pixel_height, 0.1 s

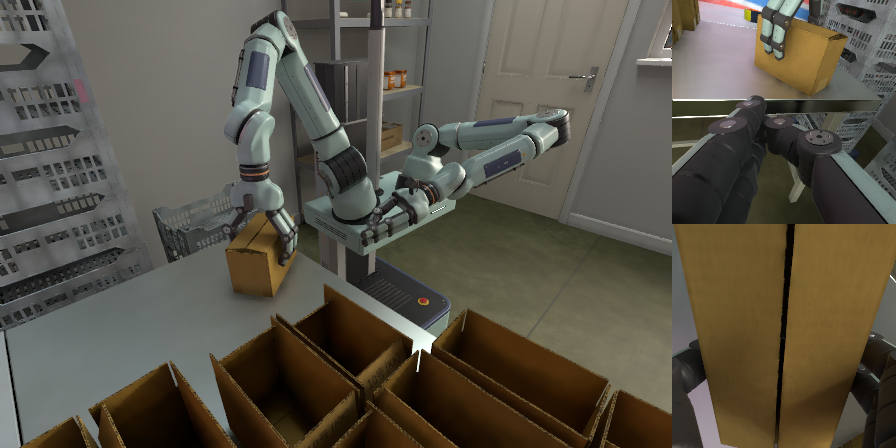R -180 440 672, -2 100 -9, 98 0 -20, 89, tips 0 -59 177, 15 53 178, -15 53 178. L 70 445 787, -87 28 -40, -47 -25 85, 0, tips 0 -20 173, 15 -27 192, -15 -27 192. Camera 509, -1 48 88, 100 2 0

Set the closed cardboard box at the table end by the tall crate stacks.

R260252068500520500485t500512500i500490500m500490500 L356227061490502502500t500479481i500506499m500506499
